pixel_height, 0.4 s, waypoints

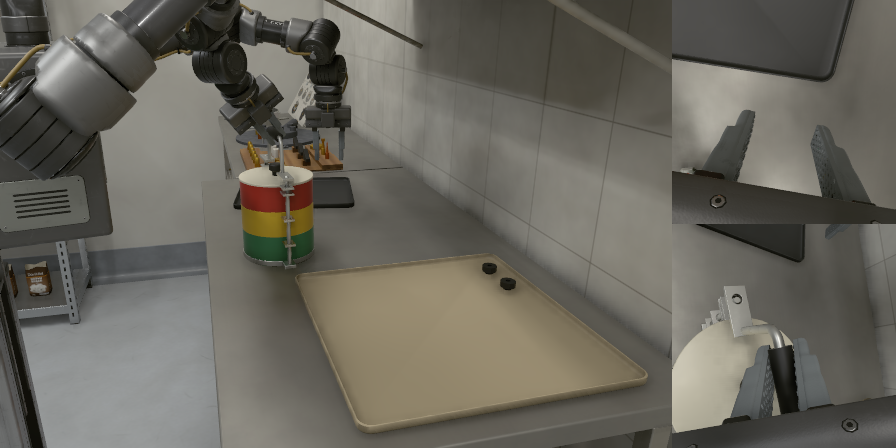R -127 235 1168, 38 73 57, 76 -59 26, 17. L -19 337 1419, 1 100 0, 100 -1 -3, 49. Base. Camera 484, 0 35 94, 100 0 0

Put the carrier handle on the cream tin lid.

R274139239500500500483 L328154148 B500500500
